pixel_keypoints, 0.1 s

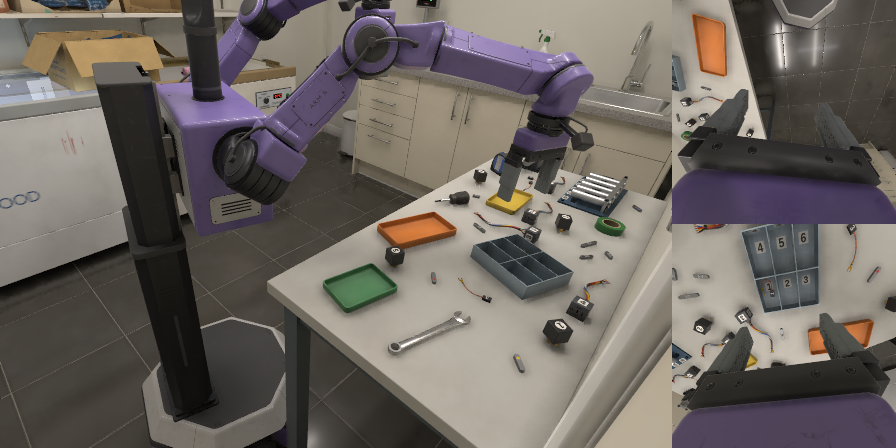R 378 -69 777, -5 85 52, -91 18 -38, 94. L 81 -373 920, -5 85 53, -50 -48 72, 94. Base. Camera 489, 5 -85 -53

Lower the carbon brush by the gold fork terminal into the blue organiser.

R704352491703434492663446491 L538179500 B500500500
